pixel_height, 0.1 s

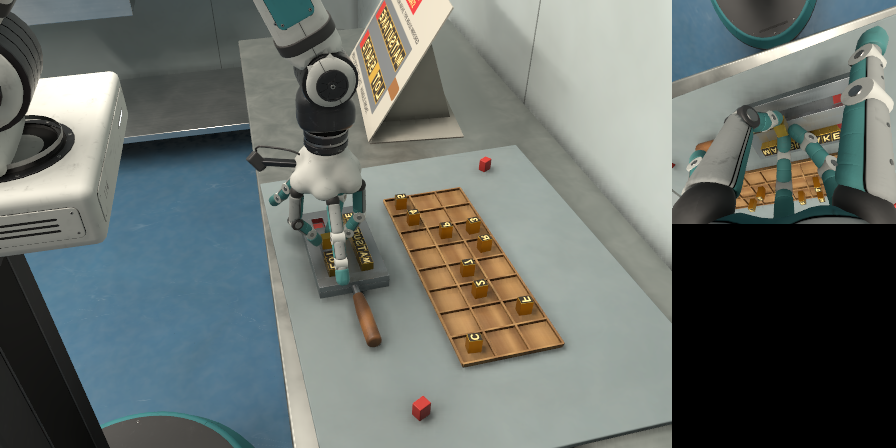R -36 589 735, -4 100 -2, 87 5 49, 15, tips 0 -17 146, 106 -34 135, 8 11 146, -10 14 147, -109 -35 133. Base. Camera 656, -2 61 79, 100 4 0

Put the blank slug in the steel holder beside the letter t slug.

R326234063500499500498t500501500i505499496m500500500r501499499l500500500 B500500500
